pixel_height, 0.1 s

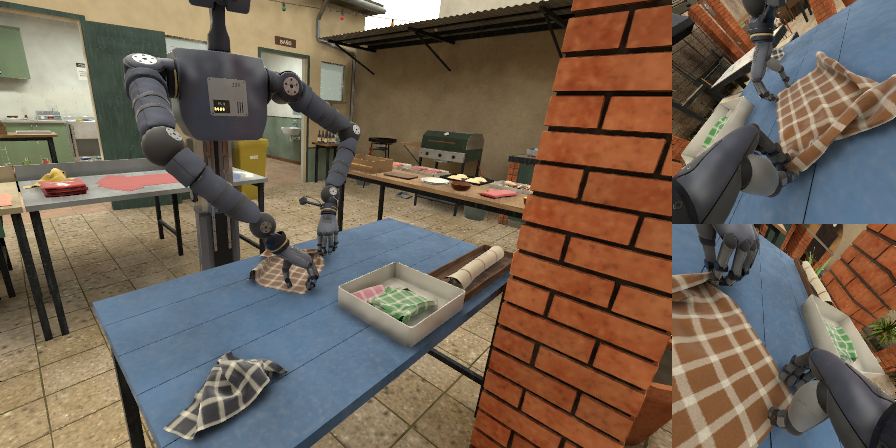R -91 510 923, -1 100 0, 98 1 21, 40, tips 15 19 124, 21 74 126, 4 74 125, -13 75 122, -27 77 109. L -28 500 1151, 0 100 -7, 5 7 100, 0, tips 15 -37 125, 22 -50 126, 6 -49 125, -13 -47 122, -28 -49 109. Base. Camera 529, 1 32 95, 100 -4 0

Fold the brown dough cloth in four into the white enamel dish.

R298282019t500500500i500500500m500500500r500500500l500500500 L321250029t506458477i497524488m498511494r500500500l500500500 B500500500
